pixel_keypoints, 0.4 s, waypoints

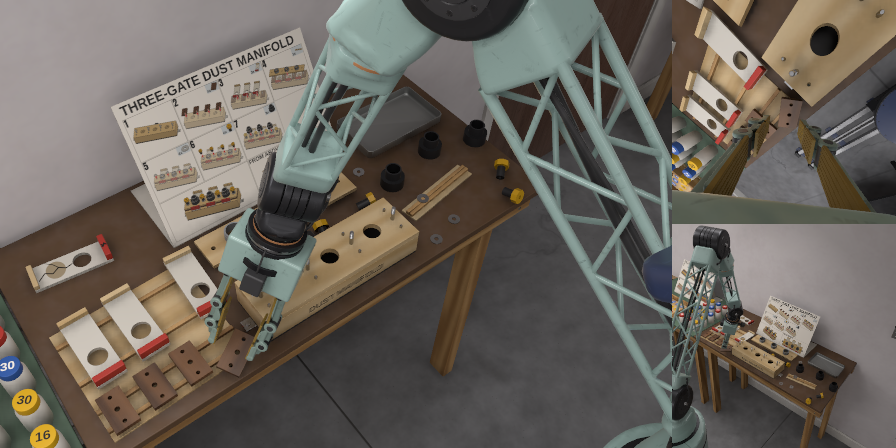R -169 191 1193, -32 72 62, 91 42 -1, 57. Camera 1117, 1 -64 -77

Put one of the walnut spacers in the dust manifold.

R420616522383668520423696521
